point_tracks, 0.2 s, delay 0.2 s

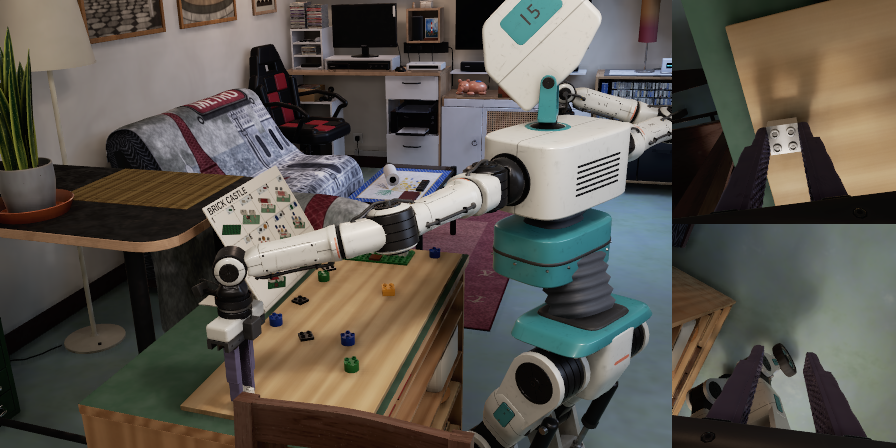R 646 -126 2116, 5 94 33, 100 -5 -1, 44. L -180 320 1399, 4 94 33, 42 -31 85, 30. Base. Camera 803, -4 -94 -33
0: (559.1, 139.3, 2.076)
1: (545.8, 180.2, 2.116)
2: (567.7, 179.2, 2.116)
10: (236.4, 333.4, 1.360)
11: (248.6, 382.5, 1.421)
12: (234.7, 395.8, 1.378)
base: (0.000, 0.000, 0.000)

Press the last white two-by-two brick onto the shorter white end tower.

0: (559.0, 139.4, 2.077)
1: (545.7, 180.3, 2.116)
2: (567.6, 179.3, 2.116)
10: (250.3, 310.6, 1.395)
11: (257.8, 363.1, 1.443)
12: (252.7, 368.0, 1.426)
